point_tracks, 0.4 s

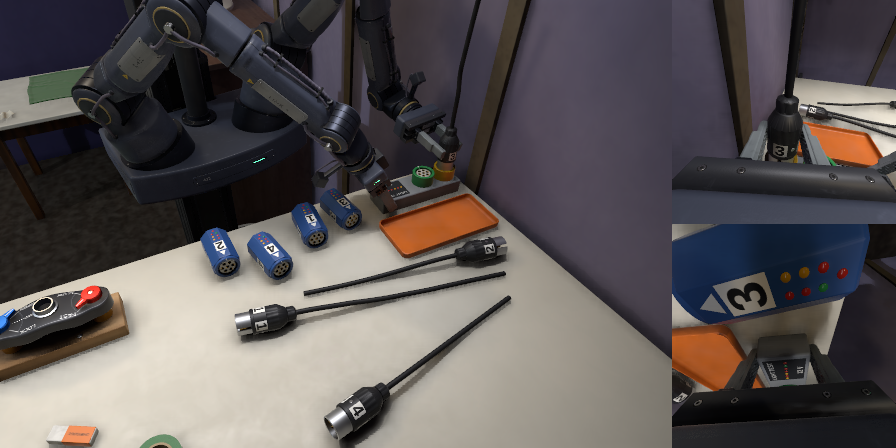R 102 -62 994, 44 51 74, -42 -61 67, 64. L 244 -165 991, 56 68 -47, -82 38 -43, 41. Camera 646, 1 -74 -67
0: (359.8, 161.5, 0.905)
1: (391.3, 206.1, 0.966)
2: (372.5, 184.1, 1.022)
10: (411.7, 115.9, 1.047)
11: (436.9, 151.7, 0.978)
12: (456.9, 143.0, 1.004)

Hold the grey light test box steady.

0: (359.7, 161.5, 0.905)
1: (390.2, 204.6, 0.969)
2: (373.6, 185.3, 1.019)
10: (410.3, 123.6, 1.061)
11: (441.5, 156.9, 1.001)
12: (448.4, 153.8, 1.010)
